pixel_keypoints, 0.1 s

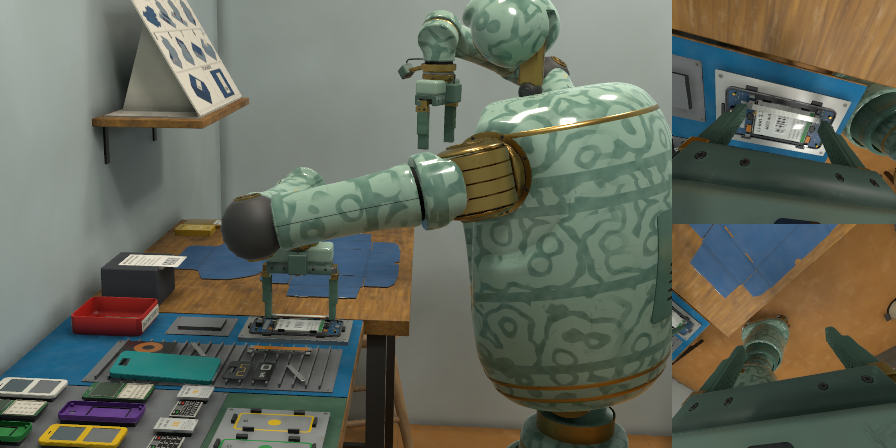R 202 -170 1859, -1 97 23, 52 -19 83, 110. L -62 152 1612, -1 97 23, 100 3 -8, 101. Base. Camera 548, 1 -97 -23

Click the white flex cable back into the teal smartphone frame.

R600284500 L464530500496630500432627499 B500500500
